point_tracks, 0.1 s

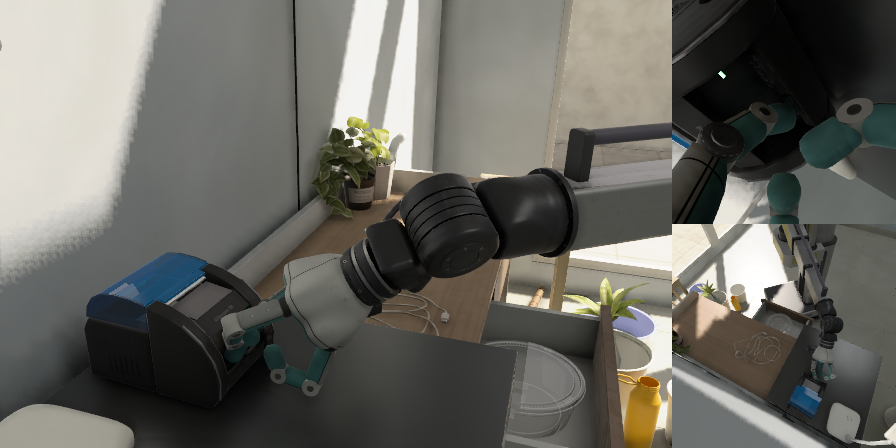R -98 128 618, -80 51 31, 9 62 -78, 10, tips 0 0 147, 17 9 109, -16 10 108. Camera 487, 0 -93 -37
0: (332.5, 293.7, 0.580)
1: (237.6, 339.7, 0.630)
2: (236.6, 362.7, 0.607)
3: (0.000, 0.000, 0.147)
4: (0.017, 0.009, 0.109)
5: (-0.016, 0.010, 0.108)

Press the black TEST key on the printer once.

0: (332.3, 295.4, 0.581)
1: (237.7, 341.4, 0.631)
2: (236.8, 364.6, 0.607)
5: (-0.016, 0.009, 0.108)
